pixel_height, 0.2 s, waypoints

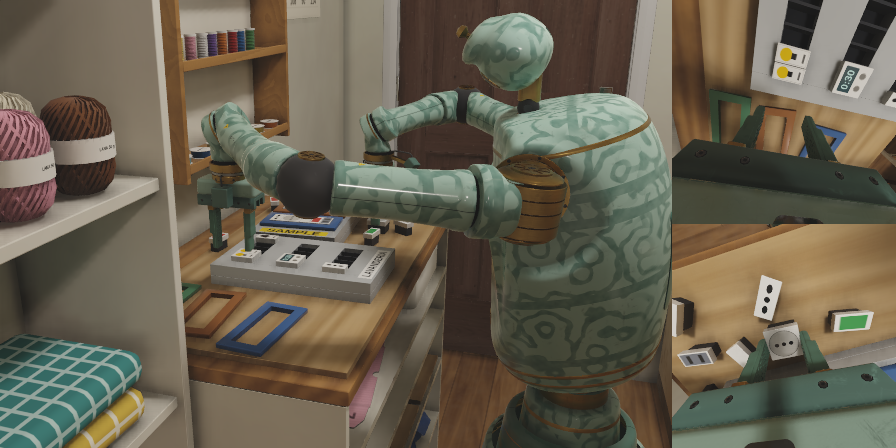R 97 483 1540, 1 100 -1, -33 0 -94, 43. L -189 425 1202, 0 100 -1, 95 0 -30, 53. Base. Camera 532, 0 31 95, 100 0 0

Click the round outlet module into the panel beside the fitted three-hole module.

R377206074501500500490 L233241107 B500500500
